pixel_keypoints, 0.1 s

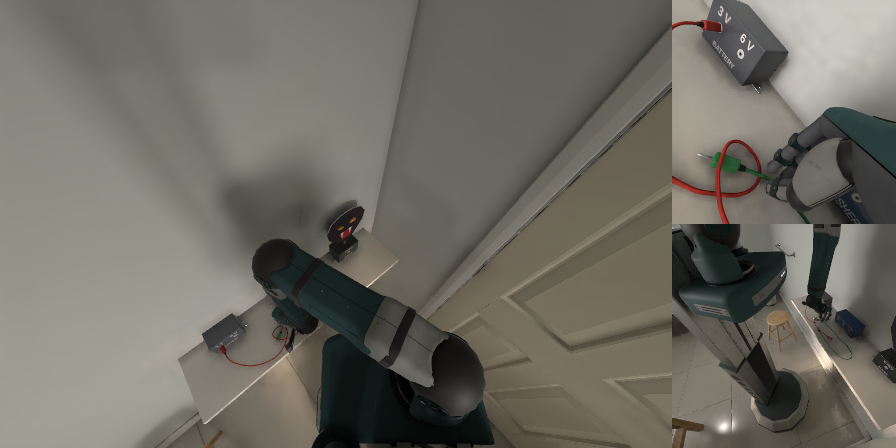R -200 383 958, -3 61 80, -82 -47 32, 4, tips 13 37 124, 23 56 127, 4 56 125. Base. Camera 1029, 0 -59 -81

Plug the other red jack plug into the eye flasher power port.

R441636488450655487442646492t500491500i500510499m500507501 B500500500
